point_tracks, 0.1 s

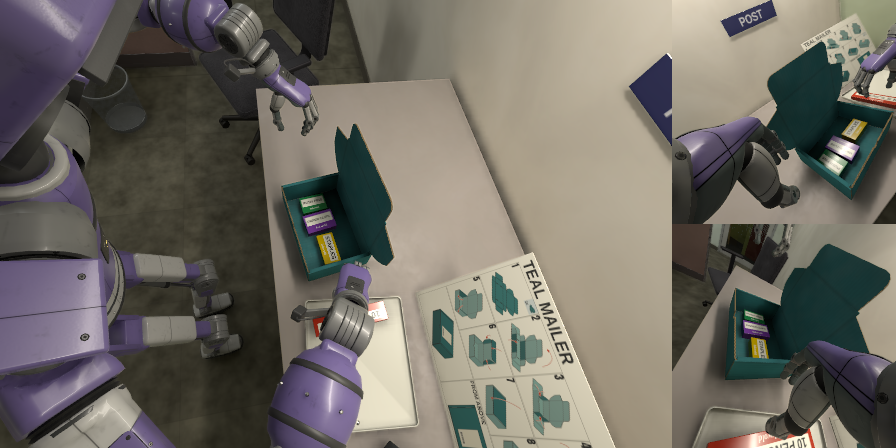R 17 149 719, -9 42 90, 31 -85 42, 58, tips 15 10 125, 21 83 126, 4 83 125, -13 83 122. L -102 -229 761, -11 56 82, -99 -13 -5, 40, tips 16 -19 124, 21 -74 125, 4 -74 125, -13 -75 122. Base. Camera 810, 9 -41 -91
0: (349.5, 275.2, 0.610)
1: (337.4, 306.3, 0.702)
2: (347.6, 273.7, 0.735)
3: (0.015, 0.010, 0.125)
4: (0.021, 0.083, 0.126)
5: (0.004, 0.083, 0.125)
6: (-0.013, 0.083, 0.122)
10: (291.8, 79.5, 0.663)
11: (279.2, 124.8, 0.760)
12: (304.4, 128.3, 0.762)
13: (0.016, -0.019, 0.124)
14: (0.021, -0.074, 0.125)
15: (0.004, -0.074, 0.125)
16: (-0.013, -0.075, 0.122)
base: (0.000, 0.000, 0.000)

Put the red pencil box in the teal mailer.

0: (351.5, 285.0, 0.614)
1: (342.1, 315.4, 0.706)
2: (346.4, 281.1, 0.739)
10: (291.8, 79.6, 0.663)
11: (279.3, 124.8, 0.760)
12: (304.4, 128.3, 0.762)
13: (0.015, -0.020, 0.124)
14: (0.021, -0.075, 0.125)
15: (0.004, -0.075, 0.125)
